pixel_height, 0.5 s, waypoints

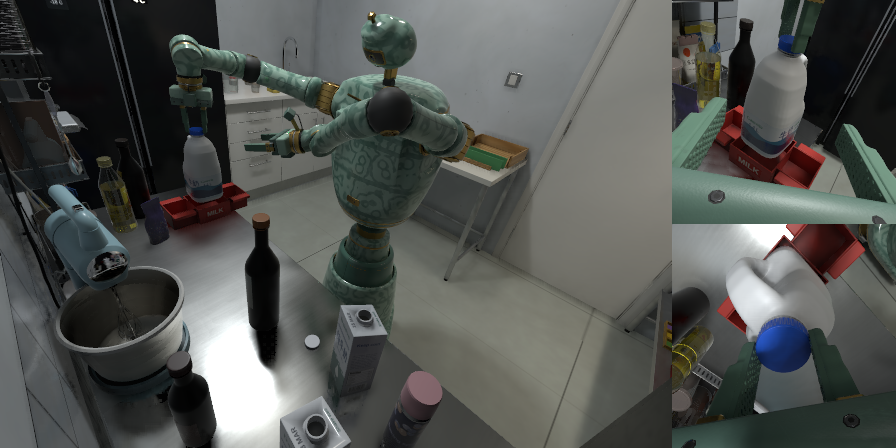R -409 339 977, -1 100 0, 98 1 20, 40. L -203 340 913, -94 21 28, 28 -1 96, 90. Base. Camera 655, 6 56 83, 99 -11 0

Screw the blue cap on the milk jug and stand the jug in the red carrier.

R196132301500491500461 L257141316 B500500500
